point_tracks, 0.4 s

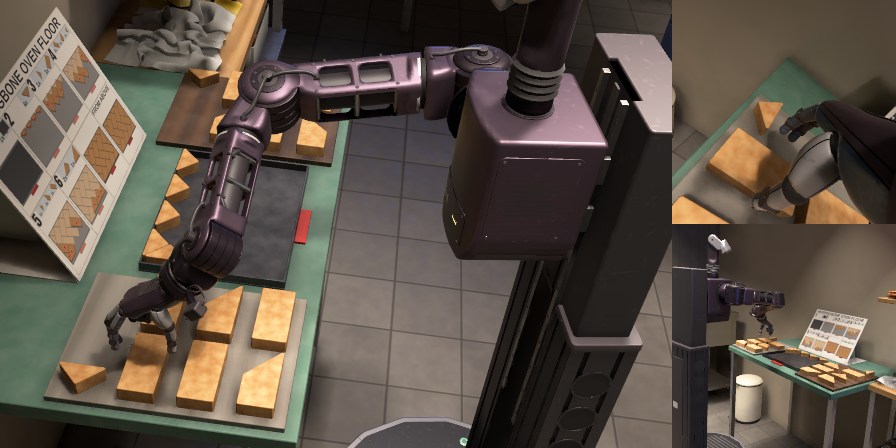R -276 172 1297, -8 82 57, -99 -12 3, 67, tips 13 0 105, 20 79 105, 5 79 106, -8 33 55, -18 33 50. Base. Camera 1876, 8 -75 -65
0: (139.9, 277.5, 1.229)
1: (172.9, 346.6, 1.296)
2: (113.3, 339.0, 1.298)
3: (0.013, 0.000, 0.105)
4: (0.020, 0.079, 0.105)
5: (0.005, 0.079, 0.106)
6: (-0.008, 0.033, 0.055)
7: (-0.018, 0.033, 0.050)
base: (0.000, 0.000, 0.000)

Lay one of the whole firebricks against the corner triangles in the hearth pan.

0: (142.2, 297.4, 1.254)
1: (171.1, 364.0, 1.321)
2: (118.1, 356.7, 1.323)
3: (0.013, 0.005, 0.105)
4: (0.020, 0.072, 0.105)
5: (0.005, 0.073, 0.106)
7: (-0.017, 0.032, 0.050)
